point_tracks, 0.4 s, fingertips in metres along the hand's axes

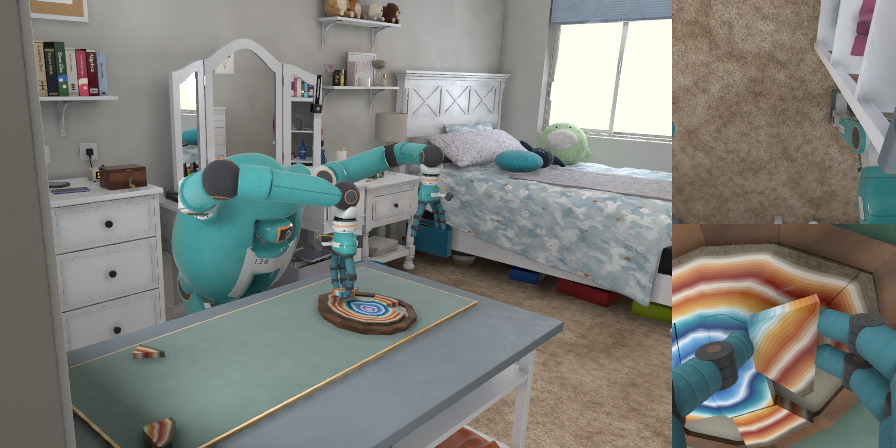R 21 161 1435, 0 99 17, -32 -16 93, 33, tips 0 -25 145, 12 25 147, -12 24 147. L 296 14 1847, -2 97 25, -70 17 -70, 126, tips 0 75 145, 12 -74 147, -12 -74 147. Base. Camera 575, 2 -97 -25
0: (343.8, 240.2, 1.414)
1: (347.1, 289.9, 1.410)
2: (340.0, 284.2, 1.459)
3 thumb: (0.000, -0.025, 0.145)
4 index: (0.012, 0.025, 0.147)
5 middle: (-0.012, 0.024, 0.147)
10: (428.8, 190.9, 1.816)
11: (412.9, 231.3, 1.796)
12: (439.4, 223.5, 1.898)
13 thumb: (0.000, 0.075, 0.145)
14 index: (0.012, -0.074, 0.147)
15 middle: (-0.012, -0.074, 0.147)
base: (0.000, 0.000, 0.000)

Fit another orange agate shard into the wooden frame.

0: (362.9, 237.3, 1.445)
1: (366.5, 285.0, 1.447)
2: (359.3, 281.6, 1.481)
3 thumb: (0.000, -0.014, 0.142)
4 index: (0.012, 0.017, 0.144)
5 middle: (-0.012, 0.016, 0.144)
10: (428.8, 190.8, 1.817)
11: (412.9, 231.1, 1.796)
12: (439.4, 223.5, 1.897)
